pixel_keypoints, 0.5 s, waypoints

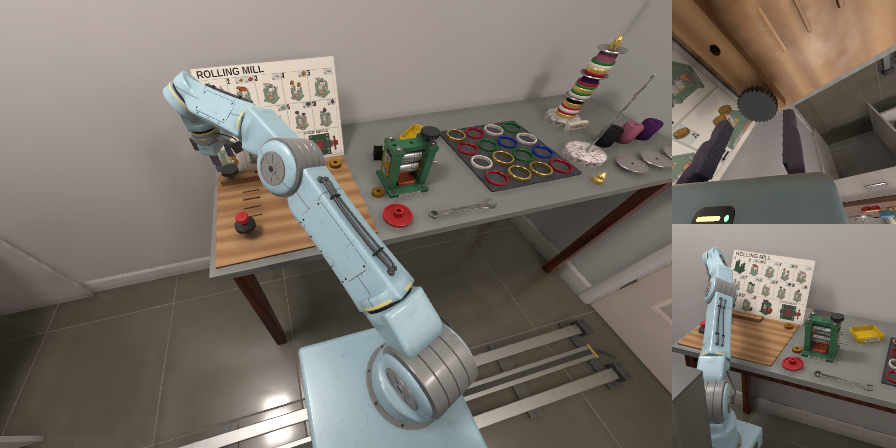R -328 -164 729, 1 63 78, -14 77 -62, 61. Base. Camera 557, 0 -63 -78

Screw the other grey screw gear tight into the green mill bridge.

R367353501390398501378425501
